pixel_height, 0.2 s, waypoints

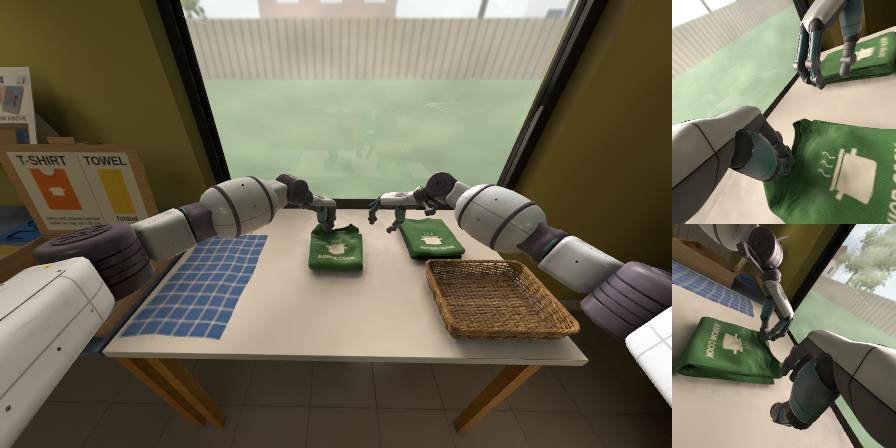R 172 484 693, -23 96 14, -82 -27 50, 49, tips 21 23 153, 30 93 155, 6 93 154. L -35 518 722, 7 100 7, -63 9 -77, 0, tips 20 -54 153, 32 -61 154, 6 -65 154. Base. Head 0 35. Camera 581, 0 57 82, 100 0 0

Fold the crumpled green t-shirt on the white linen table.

R381223097500500500501t500500500i500500500m500500500 L326224063495492505500t504473488i497515493m501510495 B500500500
